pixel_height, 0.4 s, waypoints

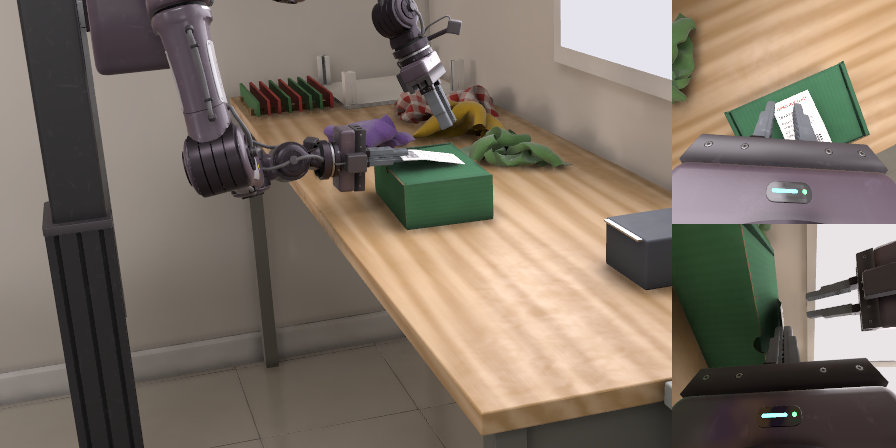R 82 483 1826, 96 8 28, 8 -100 1, 0. L 170 433 1864, 39 91 -13, -30 0 -95, 24. Base. Camera 585, -2 31 95, 100 7 0

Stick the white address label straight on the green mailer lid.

R398159093499500502500 L450148103500500498500 B500500500
